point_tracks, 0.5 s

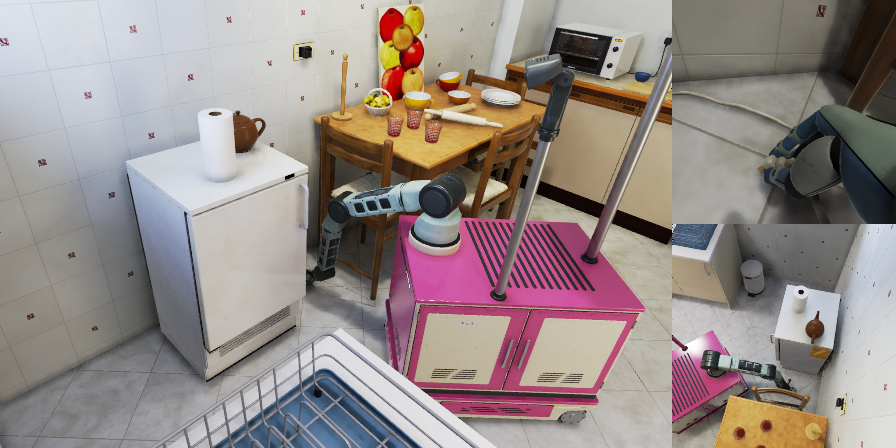R -166 300 2420, -54 71 45, 1 -53 85, 6, tips 14 29 104, 18 48 106, 1 47 105, -9 35 100, -23 41 92. Camera 1606, 5 -84 -54
0: (315.0, 265.7, 2.366)
1: (302.7, 282.8, 2.409)
2: (303.0, 279.7, 2.431)
3: (0.014, 0.029, 0.104)
4: (0.018, 0.048, 0.106)
5: (0.001, 0.047, 0.105)
6: (-0.009, 0.035, 0.100)
7: (-0.023, 0.041, 0.092)

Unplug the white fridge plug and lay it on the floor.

0: (315.0, 265.9, 2.367)
1: (302.7, 282.7, 2.412)
2: (302.9, 280.2, 2.429)
3: (0.017, 0.065, 0.082)
4: (0.016, 0.023, 0.093)
5: (0.005, 0.032, 0.097)
6: (-0.010, 0.037, 0.101)
7: (-0.023, 0.042, 0.092)
